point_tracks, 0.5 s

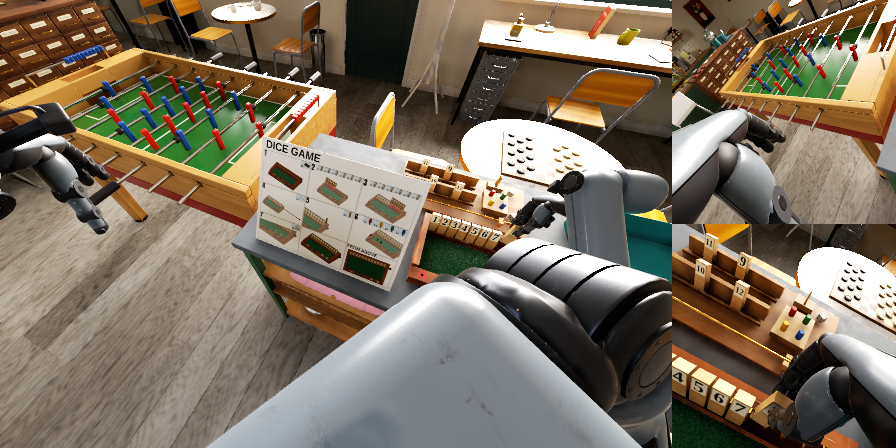R 481 12 634, -30 69 65, 38 -54 75, 9, tips 17 33 123, 25 58 125, 6 59 124, -13 42 57. L -363 -39 363, 0 59 81, 56 67 -49, 96, tips 17 13 122, 29 -106 123, 6 -107 125, -18 -107 121. Base. Head -34 54. Camera 625, 0 -59 -81
0: (559.6, 192.3, 0.556)
1: (519.1, 230.8, 0.624)
2: (517.0, 224.7, 0.645)
3: (0.017, 0.033, 0.123)
4: (0.025, 0.058, 0.125)
5: (0.006, 0.059, 0.124)
6: (-0.013, 0.042, 0.057)
10: (5.2, 123.6, 0.266)
11: (96.6, 223.0, 0.334)
12: (90.9, 175.0, 0.391)
13: (0.017, 0.013, 0.122)
14: (0.029, -0.106, 0.123)
15: (0.006, -0.107, 0.125)
16: (-0.018, -0.107, 0.121)
base: (0.000, 0.000, 0.000)
head: (-0.594, 0.943)

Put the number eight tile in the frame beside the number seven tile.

0: (544.1, 190.9, 0.565)
1: (513.3, 231.3, 0.633)
2: (512.0, 227.0, 0.648)
3: (0.019, 0.049, 0.118)
4: (0.024, 0.049, 0.121)
5: (0.006, 0.051, 0.121)
6: (-0.013, 0.042, 0.058)
10: (5.5, 123.6, 0.266)
11: (96.7, 223.0, 0.335)
12: (91.0, 175.0, 0.391)
